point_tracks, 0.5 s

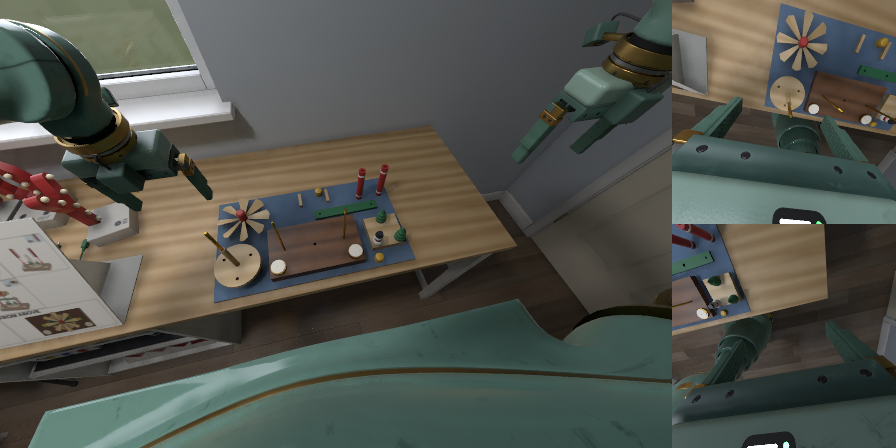R 372 -128 386, -1 53 85, 98 -17 11, 110. L -291 -47 395, -2 45 89, 98 -17 11, 110. Base. Camera 610, 0 -52 -85
0: (628.6, 71.9, 0.284)
1: (517.3, 153.8, 0.379)
2: (582.8, 143.5, 0.393)
10: (110.6, 144.6, 0.288)
11: (208.5, 190.7, 0.402)
12: (130.2, 202.7, 0.387)
base: (0.000, 0.000, 0.000)

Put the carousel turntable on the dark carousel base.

0: (628.3, 71.5, 0.283)
1: (516.8, 153.8, 0.378)
2: (582.7, 143.4, 0.392)
10: (109.0, 145.3, 0.287)
11: (207.5, 191.2, 0.402)
12: (129.2, 203.2, 0.387)
base: (0.004, -0.019, 0.013)
